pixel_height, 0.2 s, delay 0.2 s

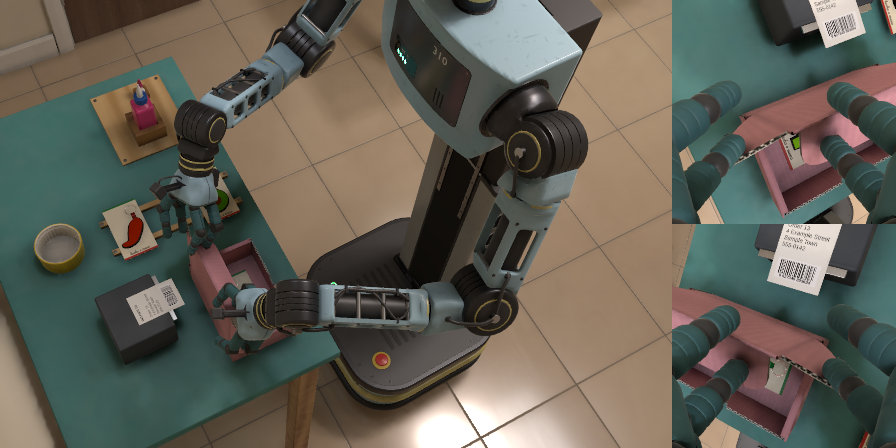R -174 1396 735, -13 83 -54, -72 29 62, 48, tips 19 -32 131, 19 32 131, -19 32 131, -19 -31 131. L -90 1396 575, -51 83 21, -10 -29 95, 47, tips 18 32 131, 19 -32 131, -19 -33 131, -19 31 131. Base. Camera 1574, 6 87 48, 100 -7 0

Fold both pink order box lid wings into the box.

R192239174509531488501t500500500i500500500m500499500r500499501 L230316174505469486501t500501501i500499500m500500500r500500501 B500500500
